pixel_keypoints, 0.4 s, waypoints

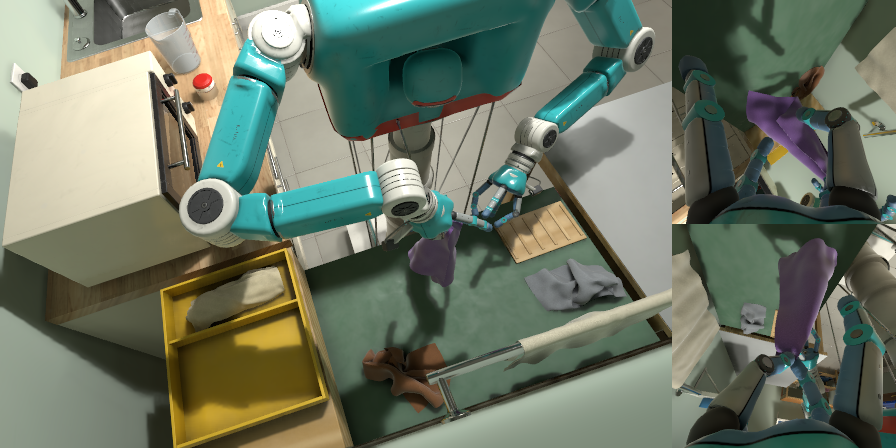R 212 7 773, 55 28 79, 15 -96 24, 0, tips 0 7 120, 75 0 121, 0 20 120, -75 0 121. L 361 -16 959, -43 87 22, 79 49 -36, 40, tips 0 27 123, 92 0 112, 0 -26 123, -90 0 114. Base. Camera 1773, -14 -46 -88

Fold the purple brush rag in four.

R585475500t500513490i501500500m500480490r499500500 L662420524653498507627481502t500500500i504500496m500500500r497500497
